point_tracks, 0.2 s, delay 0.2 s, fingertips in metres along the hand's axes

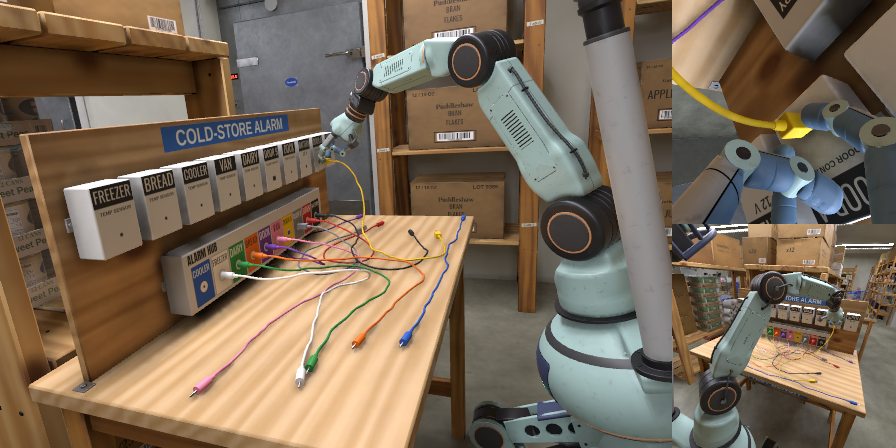R -19 -194 1311, -45 69 56, -84 -55 0, 33, tips 0 28 102, 20 11 147, -19 11 146. Base. Camera 371, -8 -96 -26
0: (347.7, 124.5, 1.244)
1: (336.1, 162.5, 1.311)
2: (321.2, 152.7, 1.311)
3 thumb: (0.000, 0.028, 0.102)
4 index: (0.020, 0.011, 0.147)
5 middle: (-0.019, 0.011, 0.146)
base: (0.000, 0.000, 0.000)

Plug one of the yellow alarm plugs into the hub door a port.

0: (349.2, 124.6, 1.262)
1: (335.5, 164.0, 1.310)
2: (321.3, 153.6, 1.316)
4 index: (0.020, 0.011, 0.146)
5 middle: (-0.020, 0.012, 0.147)
